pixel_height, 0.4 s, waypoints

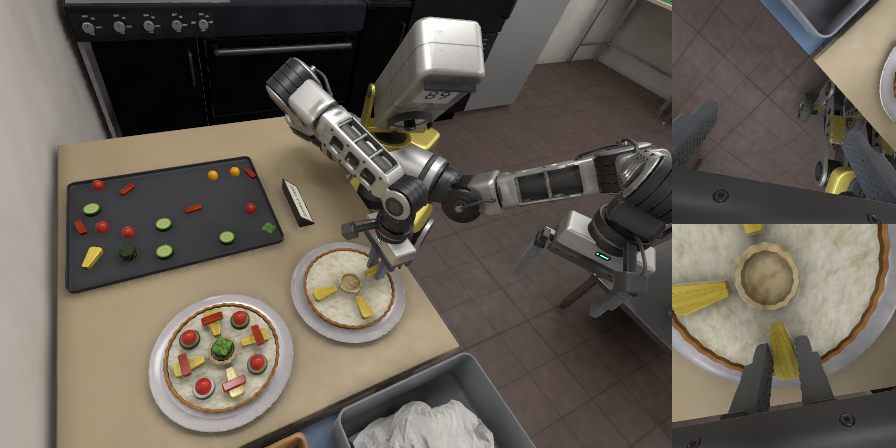R 173 622 443, -1 100 0, -44 0 90, 22. L 410 441 306, 0 100 0, -84 0 54, 110. Base. Camera 675, 10 74 66, 99 -14 0

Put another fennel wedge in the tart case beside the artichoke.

R373272037500500499499 B500500500
